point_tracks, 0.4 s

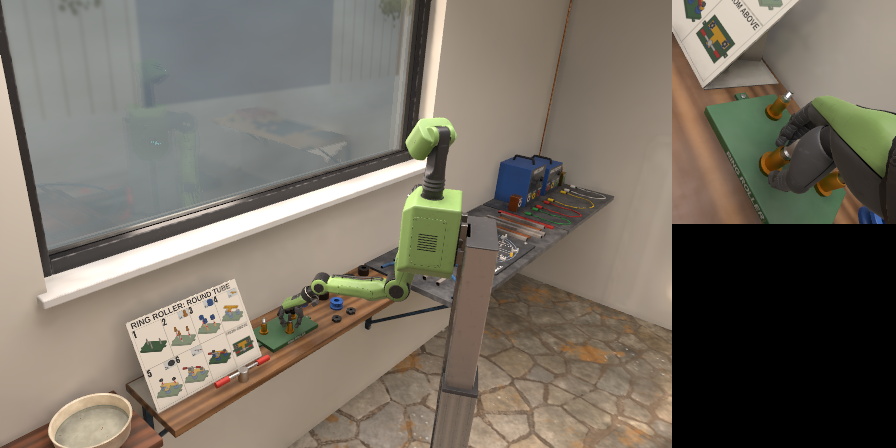R -176 387 2074, -9 91 42, -98 -16 14, 33, tips 15 23 124, 24 71 126, 6 71 125, -10 40 65. Base. Camera 1243, 5 -92 -40
0: (291.2, 296.6, 2.024)
1: (296.1, 324.1, 2.070)
2: (283.0, 321.6, 2.077)
3: (0.015, 0.023, 0.124)
4: (0.024, 0.071, 0.126)
5: (0.006, 0.071, 0.125)
6: (-0.010, 0.040, 0.065)
base: (0.000, 0.000, 0.000)

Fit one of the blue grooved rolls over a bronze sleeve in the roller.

0: (292.7, 285.8, 2.009)
1: (297.3, 314.4, 2.052)
2: (282.3, 310.8, 2.062)
3: (0.015, 0.015, 0.124)
4: (0.024, 0.078, 0.126)
5: (0.006, 0.078, 0.125)
